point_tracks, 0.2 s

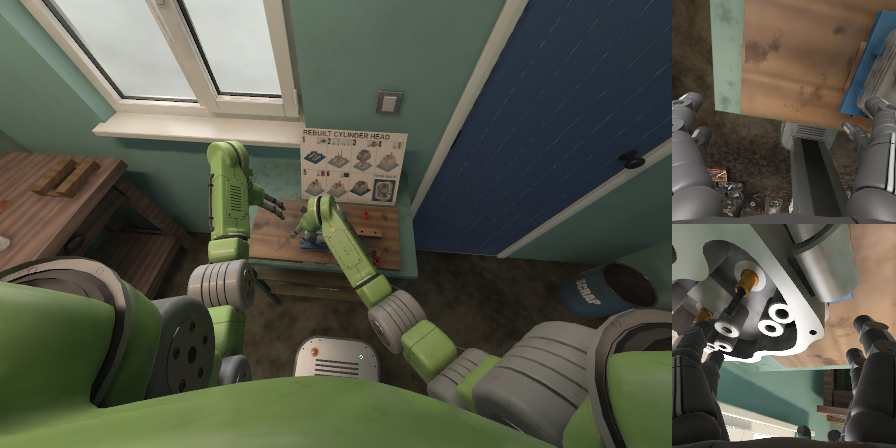R -97 -4 823, -26 12 96, -57 79 -25, 126, tips 17 -76 146, 18 74 146, -18 74 146, -18 -74 146. L -264 -33 764, -1 50 87, 100 -5 4, 126, tips 19 83 142, 18 -82 141, -18 -82 142, -18 82 142. Base. Head 5 58. Camera 813, 0 -53 -85
0: (313.9, 217.3, 0.708)
1: (320.0, 206.7, 0.841)
2: (296.4, 238.0, 0.805)
3: (0.017, -0.076, 0.146)
4: (0.018, 0.074, 0.146)
5: (-0.018, 0.074, 0.146)
6: (-0.018, -0.074, 0.146)
10: (245.7, 191.4, 0.660)
11: (279.1, 212.2, 0.767)
12: (235.7, 214.4, 0.761)
13: (0.019, 0.083, 0.142)
14: (0.018, -0.082, 0.141)
15: (-0.018, -0.082, 0.142)
16: (-0.018, 0.082, 0.142)
base: (0.000, 0.000, 0.000)
head: (0.089, 1.012)

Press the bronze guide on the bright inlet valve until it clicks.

0: (314.5, 219.3, 0.720)
1: (319.9, 209.6, 0.853)
2: (297.3, 239.3, 0.816)
3: (0.018, -0.074, 0.146)
10: (245.9, 191.2, 0.661)
11: (279.2, 212.0, 0.768)
12: (235.9, 214.2, 0.762)
13: (0.018, 0.082, 0.142)
14: (0.018, -0.082, 0.142)
15: (-0.018, -0.083, 0.141)
16: (-0.018, 0.083, 0.142)
head: (0.090, 1.012)
